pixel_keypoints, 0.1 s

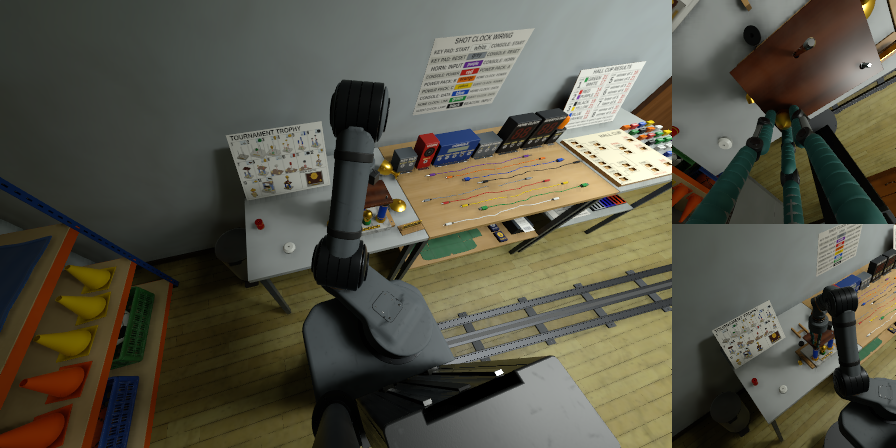R 71 -85 852, 0 56 83, 93 -31 20, 25. Base. Head -17 56. Camera 1612, 0 -56 -83

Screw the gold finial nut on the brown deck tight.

R520431498510468497525462501 B500500500
